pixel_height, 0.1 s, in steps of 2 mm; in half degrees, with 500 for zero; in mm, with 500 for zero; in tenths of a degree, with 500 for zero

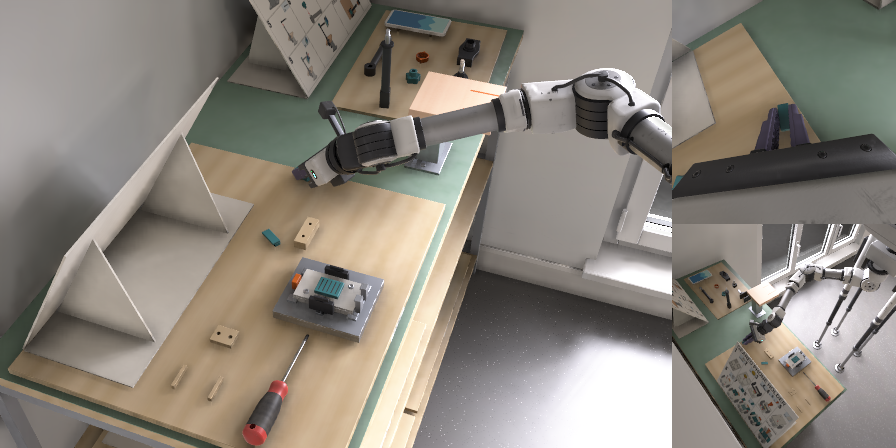R -65 958 1131, -56 67 49, 66 0 75, 14. Base. Camera 1841, 0 70 72, 100 0 0

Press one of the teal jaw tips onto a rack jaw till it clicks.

R304177446500496500486 B500500500
